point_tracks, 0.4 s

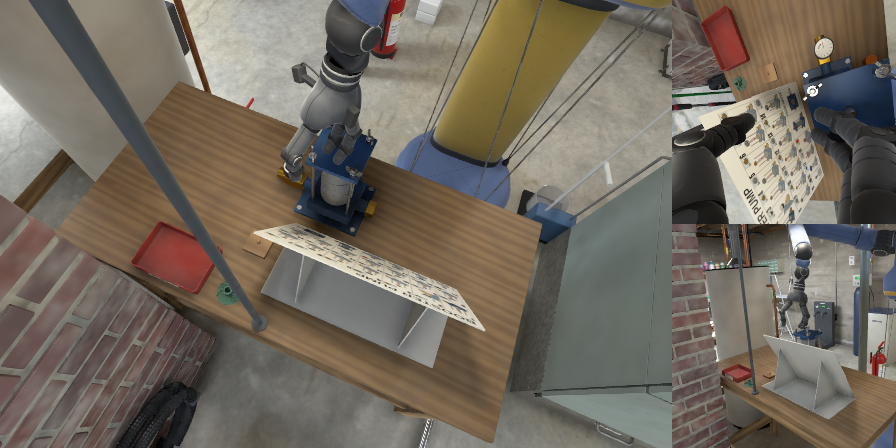R -37 -116 722, -23 55 80, 68 -50 54, 77, tips 0 -50 176, 15 49 178, -15 49 178. Base. Camera 900, 6 -41 -91
0: (329.4, 108.8, 0.626)
1: (295.8, 171.0, 0.696)
2: (332.9, 149.6, 0.748)
3: (0.000, -0.050, 0.176)
4: (0.015, 0.049, 0.178)
5: (-0.015, 0.049, 0.178)
base: (0.000, 0.000, 0.000)

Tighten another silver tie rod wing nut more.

0: (315.9, 105.6, 0.633)
1: (306.2, 179.0, 0.695)
2: (317.4, 144.8, 0.756)
5: (-0.015, 0.048, 0.178)
base: (0.000, 0.000, -0.001)
